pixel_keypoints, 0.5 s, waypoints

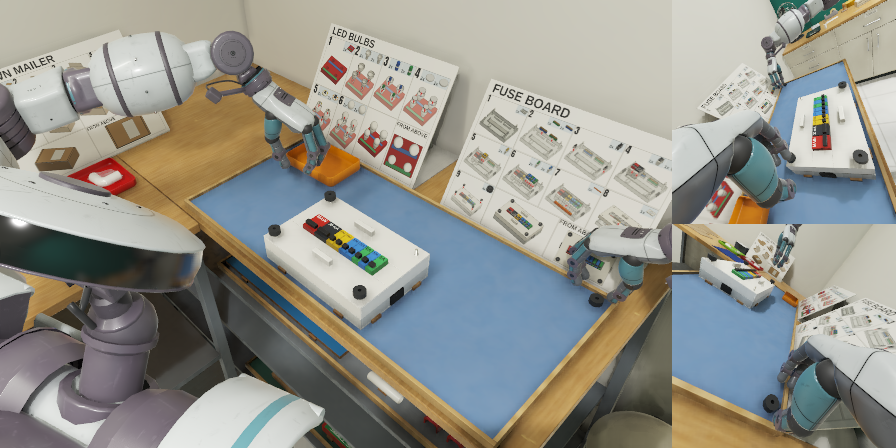R 480 112 1029, 0 69 72, -63 -56 54, 43, tips 16 24 153, 34 87 154, 9 87 155. L -82 -130 1167, 6 76 65, -96 -14 25, 33, tips 21 -31 153, 33 -85 155, 9 -84 155. Camera 824, -6 -76 -65

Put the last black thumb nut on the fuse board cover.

R761529512752607513725577510t506505500i500500500 L454331501450404500471407501t500500500i500499500m500501500
